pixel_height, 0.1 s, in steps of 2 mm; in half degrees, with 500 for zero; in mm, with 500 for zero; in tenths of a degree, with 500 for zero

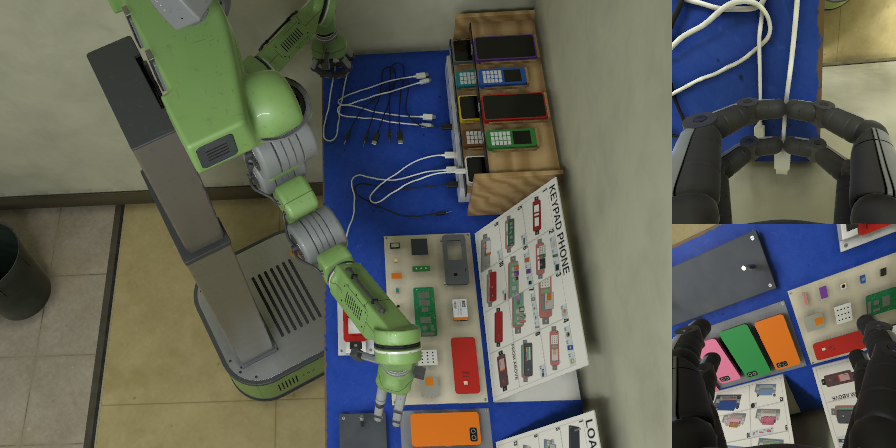R 25 1520 429, 0 100 0, 29 0 96, 126, tips 18 -74 147, 18 74 147, -18 74 147, -18 -74 147. L -111 1693 1360, 8 100 -1, -99 8 10, 0, tips 18 8 131, 18 -6 131, -18 -8 130, -18 8 130. Base. Camera 2527, -6 88 46, 100 6 0

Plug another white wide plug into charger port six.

R396384503i500500500m500500500r500500500 L338075427501508502500t500495497i500509495m500507496r500493496
